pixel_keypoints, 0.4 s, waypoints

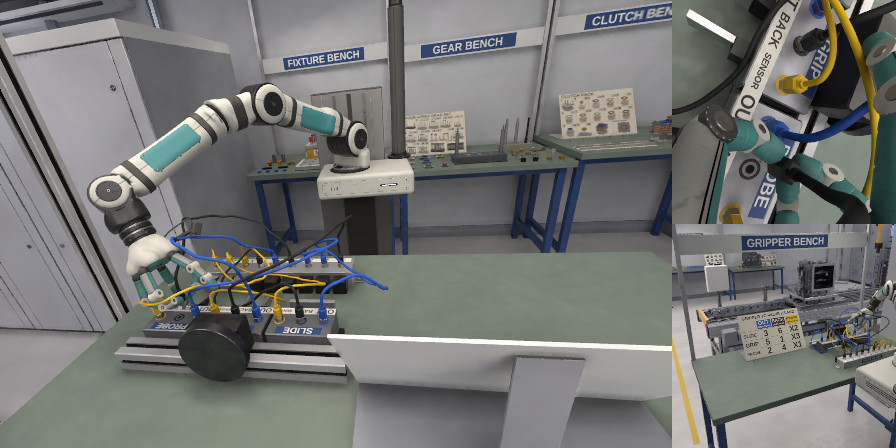R -309 159 620, 52 85 8, -55 40 -73, 10, tips 0 -12 132, 89 -29 145, 7 10 132, -5 13 133, -89 -29 145. Base. Camera 473, -11 -91 -41

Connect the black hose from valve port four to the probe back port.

R308548502345617496336626507t500510492i500500501m494493493r504489492l500501500 B500500500
